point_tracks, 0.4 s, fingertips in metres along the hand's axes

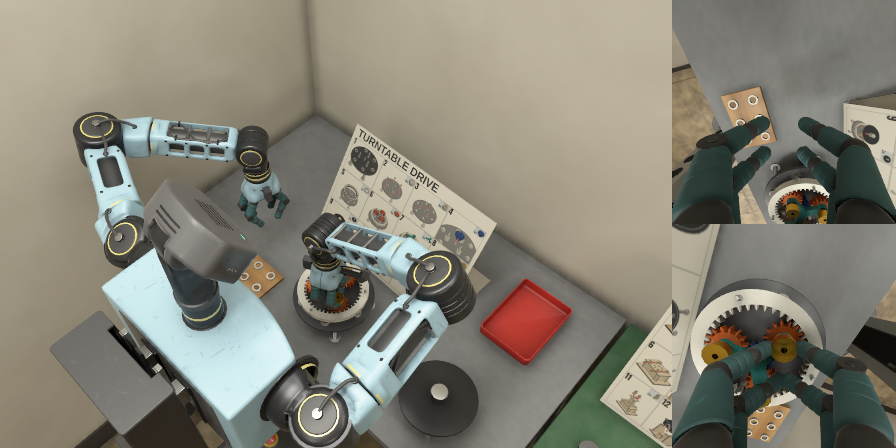R -14 158 1403, 4 62 79, -34 75 -57, 19, tips 19 -17 130, 19 18 131, -19 4 126, -19 -5 126. L -167 -26 1499, 4 62 79, 86 -43 29, 29, tips 18 22 131, 19 -23 131, -19 -22 131, -19 22 131. Base. Camera 1310, -4 -61 -79
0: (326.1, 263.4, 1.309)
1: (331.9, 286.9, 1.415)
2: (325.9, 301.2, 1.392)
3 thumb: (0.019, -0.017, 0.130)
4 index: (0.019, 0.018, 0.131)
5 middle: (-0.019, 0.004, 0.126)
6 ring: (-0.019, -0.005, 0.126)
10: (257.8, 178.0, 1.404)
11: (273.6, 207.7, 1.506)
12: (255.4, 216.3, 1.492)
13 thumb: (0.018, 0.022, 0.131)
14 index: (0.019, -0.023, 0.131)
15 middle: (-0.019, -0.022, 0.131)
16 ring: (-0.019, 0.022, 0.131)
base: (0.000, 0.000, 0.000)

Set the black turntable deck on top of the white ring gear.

0: (330.2, 259.3, 1.315)
1: (337.6, 287.8, 1.412)
2: (328.0, 292.3, 1.406)
3 thumb: (0.019, 0.012, 0.115)
4 index: (0.019, -0.025, 0.101)
5 middle: (-0.019, -0.023, 0.105)
6 ring: (-0.019, 0.022, 0.105)
10: (257.9, 178.0, 1.404)
11: (273.6, 207.7, 1.506)
12: (255.4, 216.4, 1.491)
